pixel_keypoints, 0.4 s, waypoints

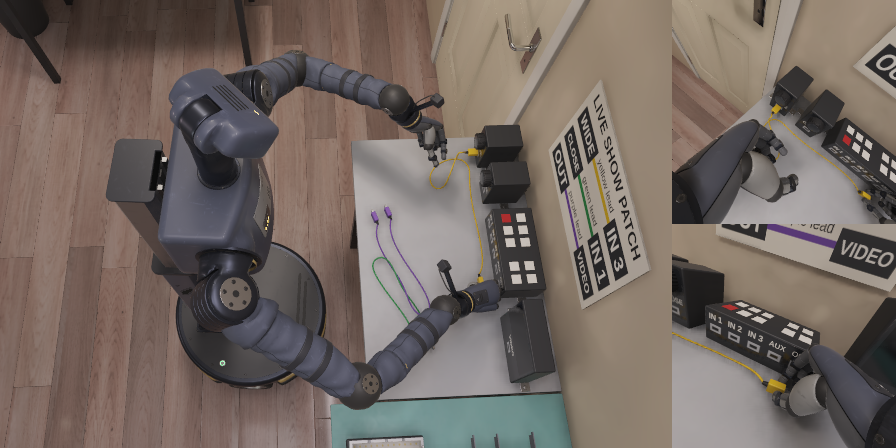R 387 161 1570, 16 -4 99, 96 -20 -17, 2, tips 15 34 125, 16 60 126, 7 43 74, -10 40 66, -21 39 60. L 270 -171 1543, 32 89 32, -55 45 -70, 18, tips 15 -24 124, 15 -70 125, 6 -43 74, -10 -40 66, -21 -39 59. Base. Camera 2322, 3 -38 -93

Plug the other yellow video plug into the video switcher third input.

R649596491643587491648585492t502516493i503483493m500500497r500500497l501500497 L590336500t500500500i500500500m500500500r500500500l501500500 B500500500
